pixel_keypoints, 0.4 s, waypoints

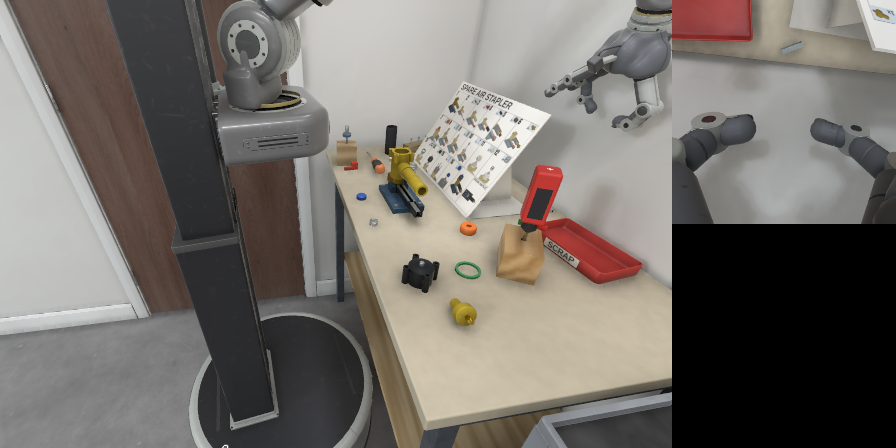R 571 -228 713, 14 67 73, -29 -67 68, 48, tips 0 -37 158, 30 125 157, 0 34 161, -30 125 157. Base. Camera 1295, -1 -84 -54

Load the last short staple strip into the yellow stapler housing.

R753366657741445635720419635t500500501i500500501m500500500r500499500 B500500500
